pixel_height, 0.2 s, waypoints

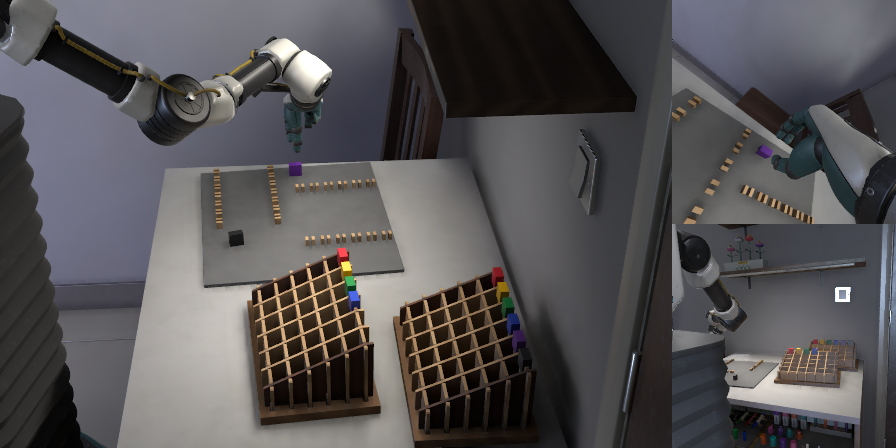R -92 977 1895, -2 100 4, -14 -4 99, 26, tips 15 26 124, 23 67 126, 6 67 125, -10 40 66, -21 39 59. Base. Camera 1067, -1 53 85, 100 1 0

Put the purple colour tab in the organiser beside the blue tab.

R294142084500500500501t500500500i500500500m500500500r500500500l500500500 B500500501
